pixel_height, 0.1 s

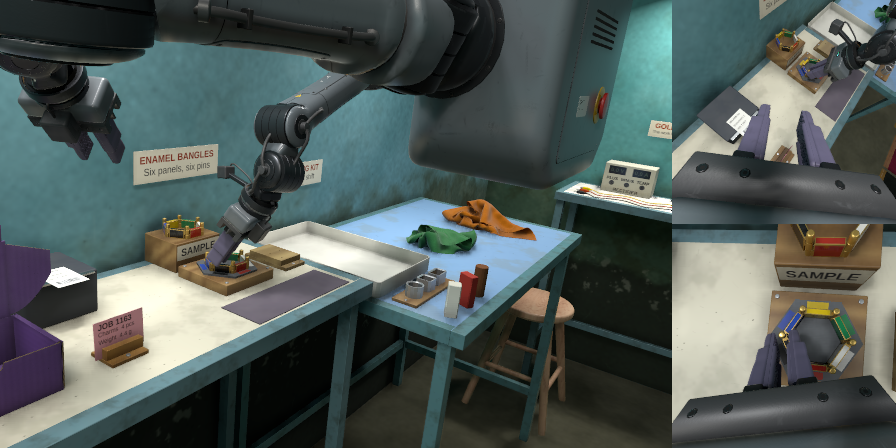R -184 377 1019, -50 85 18, 34 0 94, 14. L -303 148 771, 6 68 73, 100 0 -8, 34. Base. Camera 436, 3 28 96, 100 -9 0

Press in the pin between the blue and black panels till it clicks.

R216252062500500500508 L099147287 B500500500
